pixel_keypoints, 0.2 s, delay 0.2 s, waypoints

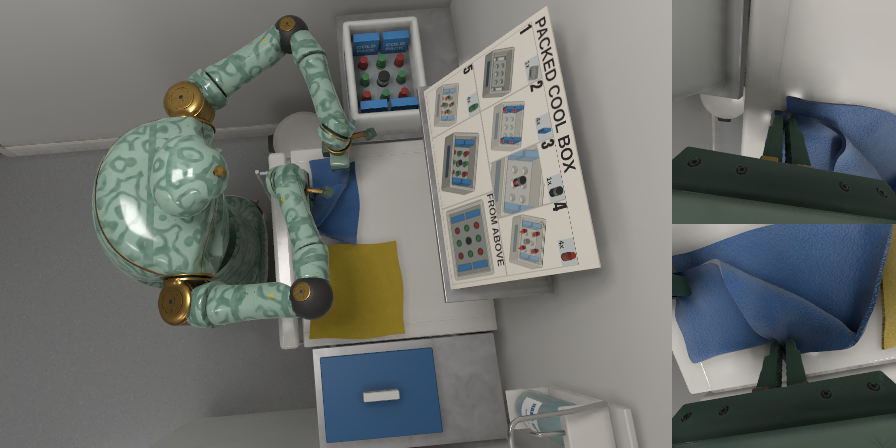R -72 -62 1300, 21 18 96, 9 98 -20, 7. L 18 -175 1323, 9 23 97, 3 97 -23, 5. Base. Camera 1277, 0 -21 -98

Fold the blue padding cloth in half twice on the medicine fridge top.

R460448496473456497473474495 L503380495505409496505400495 B500500500
